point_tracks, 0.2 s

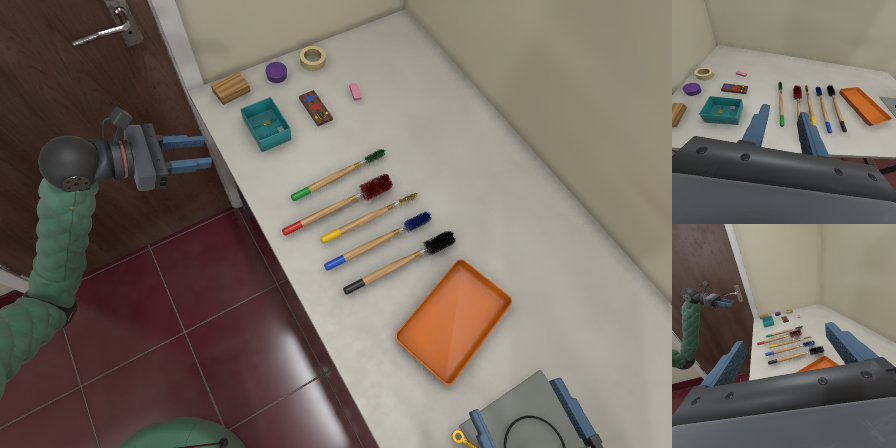R 245 240 556, -32 -83 45, 95 -31 9, 110. L -254 -135 781, 83 -18 53, 40 86 -33, 40. Camera 927, 4 -42 -91
0: (569.4, 504.8, 0.501)
1: (473.4, 420.0, 0.550)
2: (561.2, 385.7, 0.562)
10: (130.1, 157.4, 0.717)
11: (204.4, 164.1, 0.771)
12: (195.1, 138.7, 0.790)

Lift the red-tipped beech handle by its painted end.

0: (569.3, 504.9, 0.501)
1: (473.3, 420.0, 0.549)
2: (561.3, 385.7, 0.561)
10: (153.4, 174.0, 0.742)
11: (222.1, 182.7, 0.806)
12: (212.5, 158.4, 0.826)
